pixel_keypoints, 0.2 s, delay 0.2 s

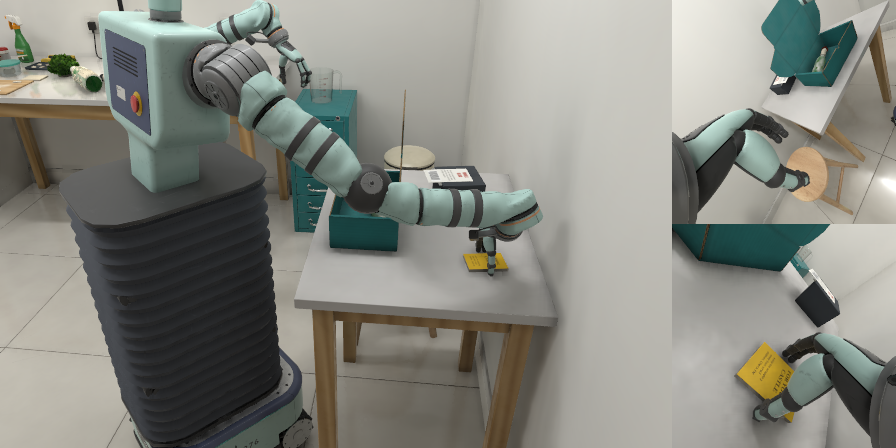R 328 77 1170, 2 86 51, -1 -51 86, 75, tips 13 -5 104, 18 83 105, 3 83 105. L -125 -420 1577, 2 86 51, -88 -23 42, 54, tips 13 -6 104, 17 -73 106, 4 -73 105. Base. Camera 1420, -1 -86 -51

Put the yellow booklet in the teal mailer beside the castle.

R655481501652569505642536496t500506500i500494500m500494500 L455224500446285501469289499t500501500i500500500m500500500 B500500500
